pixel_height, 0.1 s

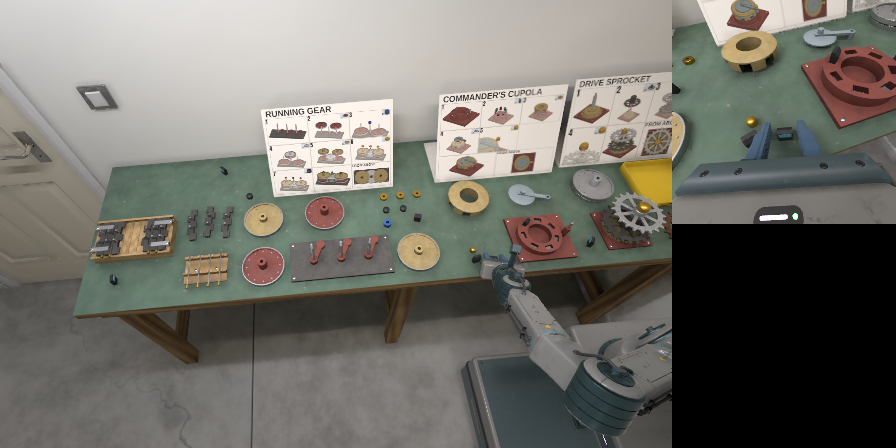R 454 1095 566, 13 63 77, 99 -1 -16, 36. Base. Camera 1127, -2 84 53, 100 3 0

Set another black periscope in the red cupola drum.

R493256032500500500464 B500500500
